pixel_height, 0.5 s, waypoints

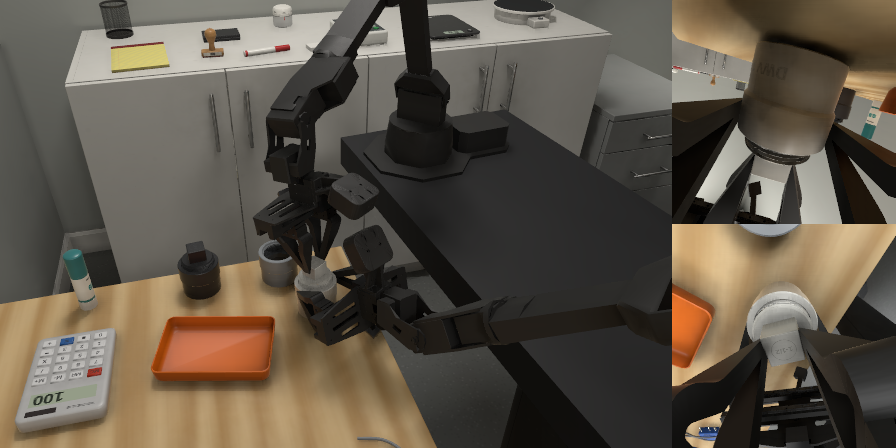R -32 490 616, 12 98 -12, 64 1 77, 24. L -27 526 610, -66 25 71, -73 -1 -68, 58. Camera 573, 0 57 82, 100 0 0

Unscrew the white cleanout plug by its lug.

R313260084486383514495 L317284047499500501496
